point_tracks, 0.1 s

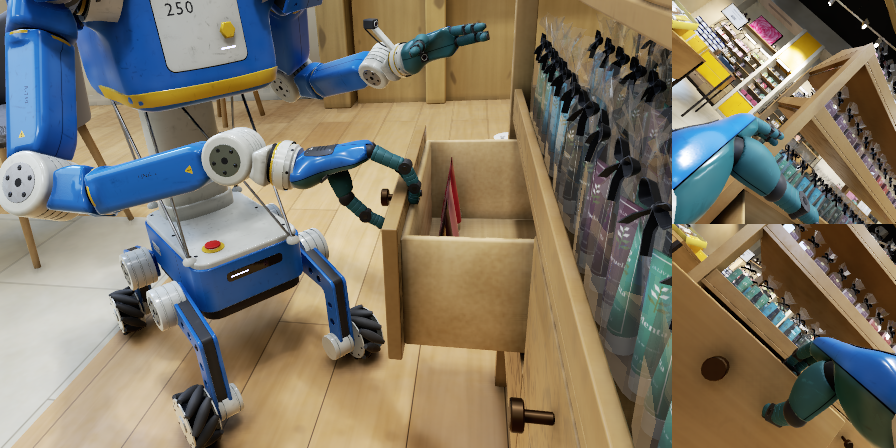R 77 -24 717, 71 69 16, 67 -58 -47, 47, tips 15 16 124, 21 79 126, 4 77 125. L 189 -309 920, 1 31 -95, -95 29 8, 96, tips 15 12 123, 21 -106 124, 4 -106 125. Camera 439, -8 -89 -44
0: (328.8, 140.3, 0.698)
1: (375.5, 219.5, 0.733)
2: (411.8, 189.4, 0.702)
3: (0.015, 0.016, 0.124)
4: (0.021, 0.079, 0.126)
5: (0.004, 0.077, 0.125)
10: (433.4, 41.2, 1.034)
11: (413.5, 51.4, 0.925)
12: (479.9, 29.9, 0.915)
13: (0.015, 0.012, 0.123)
14: (0.021, -0.106, 0.124)
15: (0.004, -0.106, 0.125)

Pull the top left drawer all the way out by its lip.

0: (300.2, 141.4, 0.707)
1: (348.1, 218.9, 0.743)
2: (381.3, 191.0, 0.713)
4: (0.021, 0.072, 0.125)
5: (0.004, 0.077, 0.126)
10: (433.3, 41.2, 1.034)
11: (413.5, 51.4, 0.925)
12: (479.9, 29.9, 0.915)
